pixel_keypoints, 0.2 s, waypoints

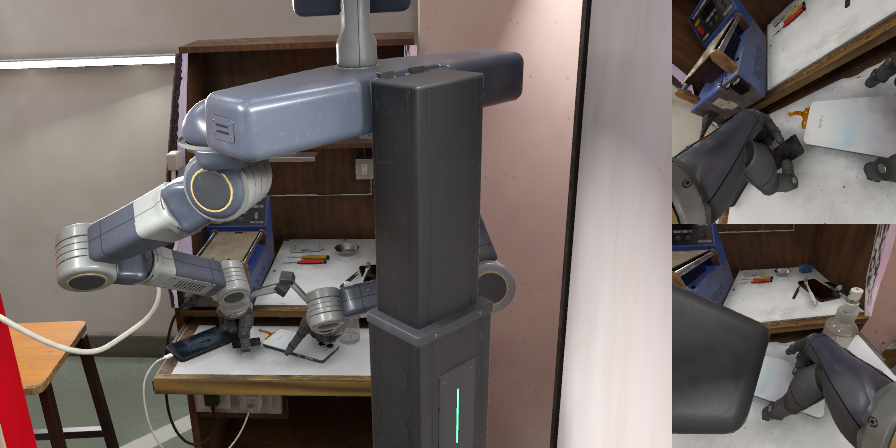R -70 249 1490, -47 67 57, 52 -32 80, 63, tips 15 -6 124, 15 100 125, 6 44 74, -10 40 67, -21 39 60. L -196 264 1510, 5 93 36, 14 35 -93, 17, tips 17 -23 107, 17 -65 108, 7 -44 66, -10 -41 59, -22 -41 53. Camera 1524, -5 -94 -35

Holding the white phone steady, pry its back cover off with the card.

R493628503456688505476665501t500501500i500499500m500500500r500500500l500500500 L405605500411683502410672498t500499499i500504498m500500500r501500501l501501500
